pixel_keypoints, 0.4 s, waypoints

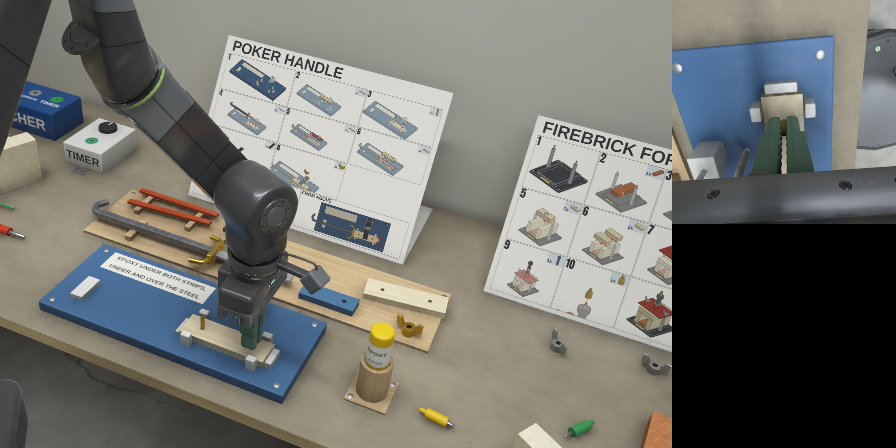R -115 153 999, -10 80 59, -37 52 -77, 4. Base. Camera 772, 10 -80 -59

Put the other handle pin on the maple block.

R418567500425645515404689485 B500500500
